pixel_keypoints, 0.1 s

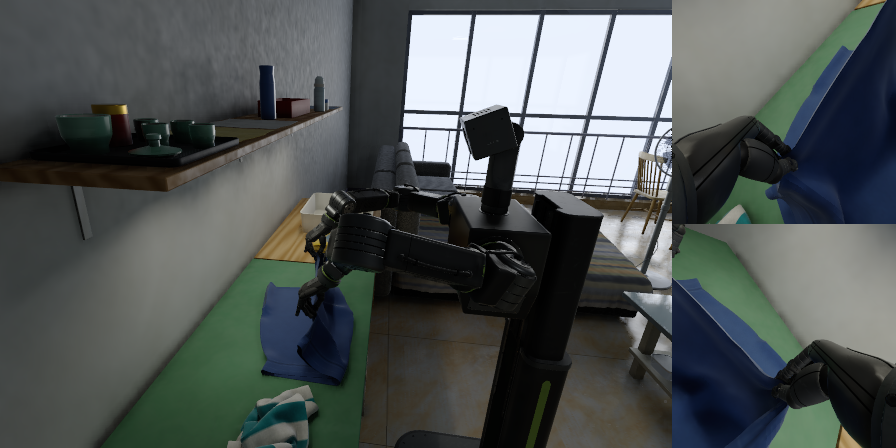R -65 110 1265, 3 94 35, -98 10 -17, 0, tips 13 34 104, 19 44 106, 3 39 106, -11 38 102, -23 73 92. L -63 240 1032, 3 94 34, 97 5 -24, 0, tips 17 -35 104, 19 -46 107, 4 -33 102, -11 -38 102, -24 -73 92. Base. Camera 1500, 2 -94 -35

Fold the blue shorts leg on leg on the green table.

R468509511474557512468558512t507540470i495473484m502487491l501500500 L464580512473638510463637511t503461471i494531482m501506496r500499500l500500500 B500500500
